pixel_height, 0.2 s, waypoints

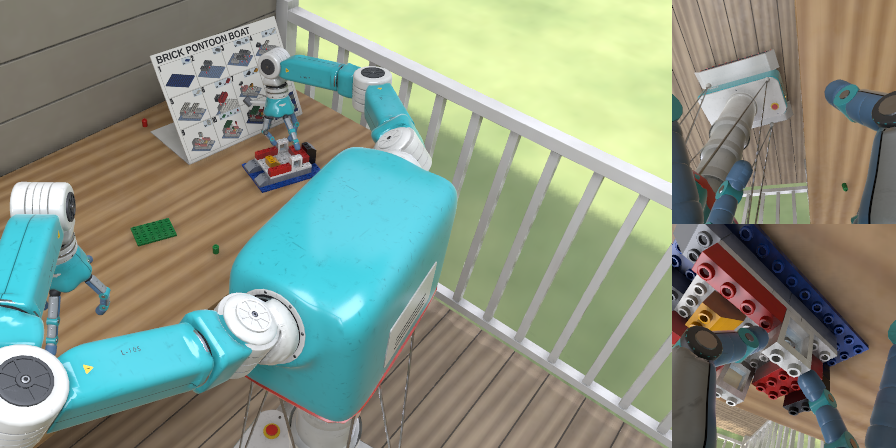R -43 1059 1452, 14 96 -22, 85 -1 52, 33, tips 0 -23 123, 90 0 114, 0 24 123, -91 0 113. L -337 833 652, 0 100 0, -100 0 1, 73, tips 0 43 123, 94 0 111, 0 -43 123, -93 0 111. Base. Camera 1134, 7 68 73, 99 -10 0

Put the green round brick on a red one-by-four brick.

R280129109501499501482t500511496i502500498m500485494r498500499 L071305301500500500499t500499500i503500497m500500499r497500497 B500500500
